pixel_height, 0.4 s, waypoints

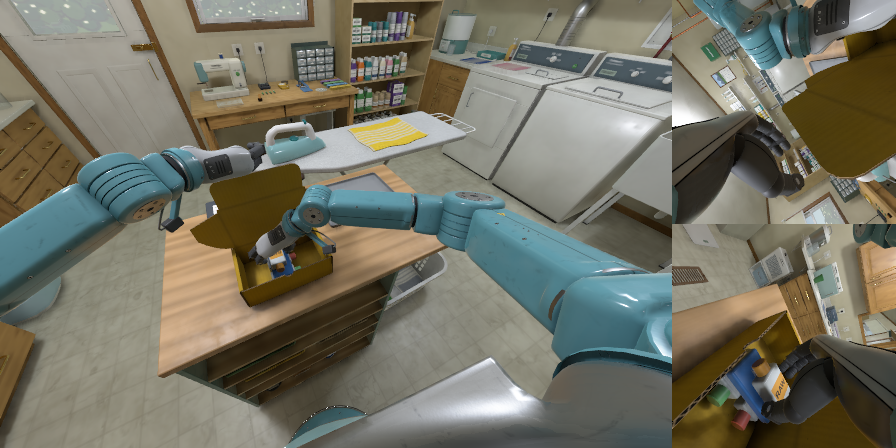R -161 488 357, -18 92 36, -90 0 -43, 50, tips 15 14 124, 21 79 125, 4 79 125. L -207 237 436, -23 24 94, -97 0 -24, 40, tips 15 -20 124, 21 -74 125, 4 -75 125. Base. Head -20 46. Camera 557, 0 72 69, 100 0 0

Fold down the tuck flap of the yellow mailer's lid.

R285237122508496506520t500490500i500510500m500510500 L237153318500500500500t500500500i500501500m500500500
